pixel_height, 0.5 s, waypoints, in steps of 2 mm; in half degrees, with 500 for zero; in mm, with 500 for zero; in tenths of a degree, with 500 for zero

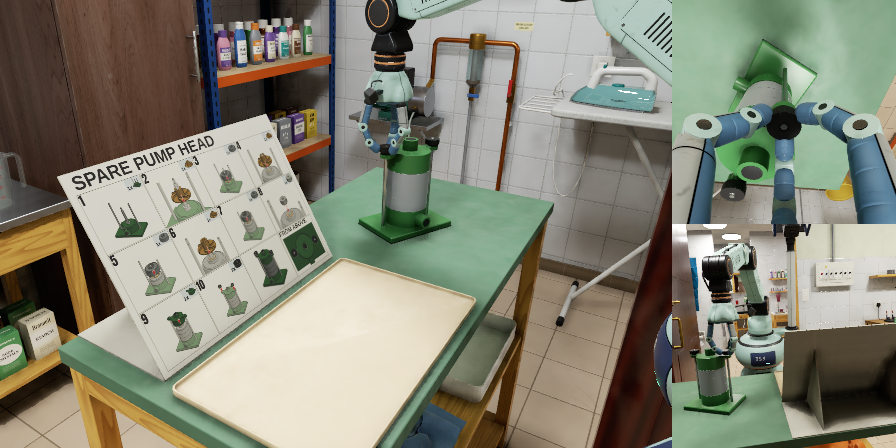R 105 304 1044, 1 100 0, -56 1 83, 24, tips 0 -20 146, 18 9 146, -17 10 147. Base. Camera 1296, 0 42 91, 100 -1 0

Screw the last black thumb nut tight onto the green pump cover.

R386144496501636499485t500513494i483492492m515489491 B500500500
